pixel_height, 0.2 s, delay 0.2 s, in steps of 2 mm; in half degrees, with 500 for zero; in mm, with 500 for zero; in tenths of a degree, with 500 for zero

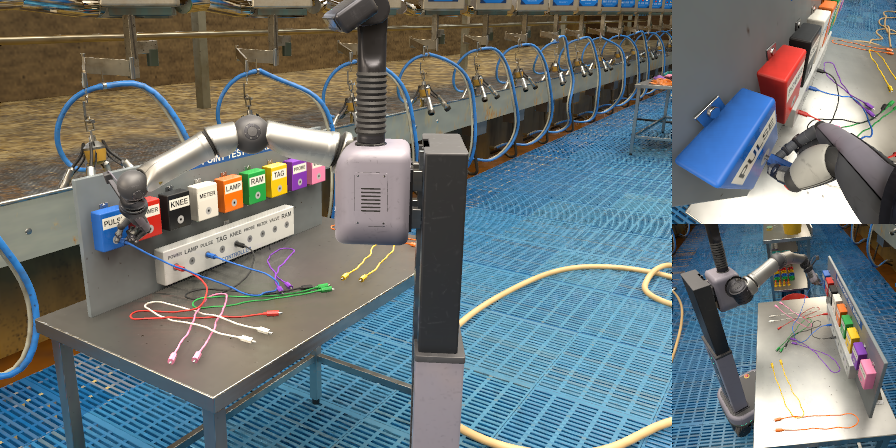R -534 526 1569, -67 73 9, 54 40 74, 1, tips 13 31 104, 13 52 105, 6 38 53, -9 36 46. Base. Camera 1530, 0 30 95, 100 0 0

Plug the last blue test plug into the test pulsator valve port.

R116237504500500500499t504519491i505474488m500500500r500500500 B500500500
